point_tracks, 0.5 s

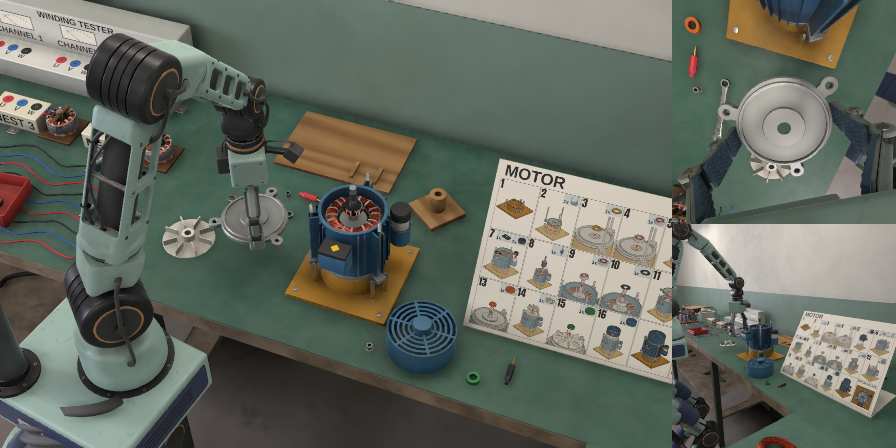R -145 -11 1741, 2 68 73, 13 72 -68, 118. Camera 1358, -2 -69 -73
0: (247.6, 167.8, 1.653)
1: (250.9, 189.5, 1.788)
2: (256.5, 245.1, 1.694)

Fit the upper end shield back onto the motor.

0: (259.0, 109.3, 1.552)
1: (261.7, 139.1, 1.682)
2: (267.8, 190.9, 1.595)
